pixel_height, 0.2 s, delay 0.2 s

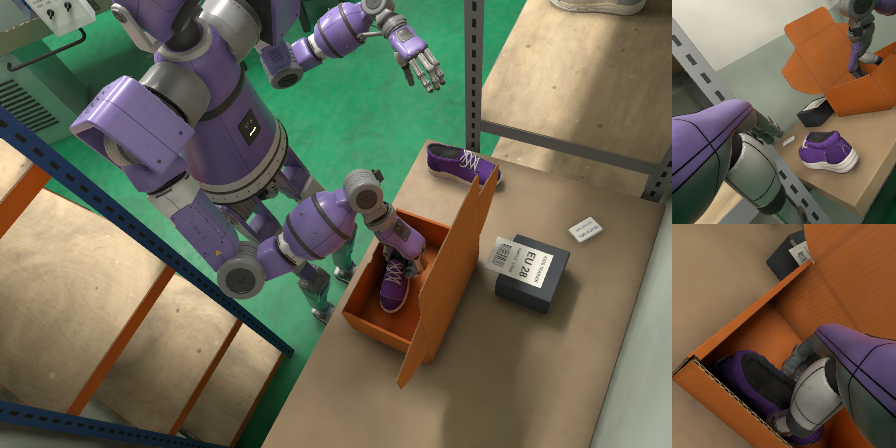R -90 1003 453, -28 95 -14, 89 20 -41, 33, tips 13 21 124, 21 69 125, 4 70 124, -12 73 121. L -5 927 883, 26 85 -46, -41 53 74, 96, tips 15 12 123, 21 -106 124, 4 -106 125, -12 -107 122. Base. Camera 1063, -20 85 48, 97 23 0

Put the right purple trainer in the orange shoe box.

R400261054500500500485t503515498i500496499m500499500r500500500 L420083136t500500500 B500500500
